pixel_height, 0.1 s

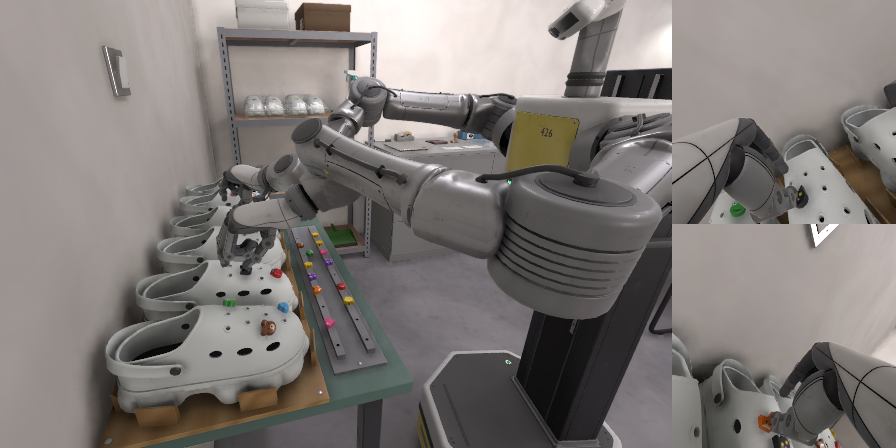R -276 283 823, -46 80 39, -72 -59 36, 10, tips 16 33 133, 17 73 136, 7 47 80, -11 43 71. L -176 291 523, -38 92 5, 88 35 31, 9, tips 16 -34 132, 16 -72 135, 7 -47 80, -11 -43 71. Camera 430, 0 39 92, 100 1 0

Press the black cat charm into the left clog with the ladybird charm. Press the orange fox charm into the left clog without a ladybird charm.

R229204137500500500505t499494501i500500500m500500500r500500500 L236265130499500499506t499507502i500500500m500500500r500500500
